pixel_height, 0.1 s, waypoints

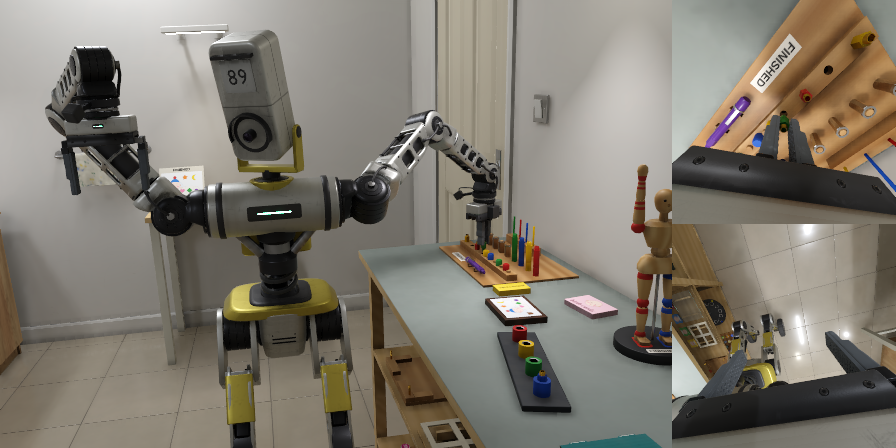R -413 162 1003, 0 100 0, -99 0 -13, 110. L 424 492 1657, 0 100 1, 79 0 61, 13. Base. Camera 559, -1 24 97, 100 5 0

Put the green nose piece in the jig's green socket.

R110184398 L491234091499500499487 B501500500
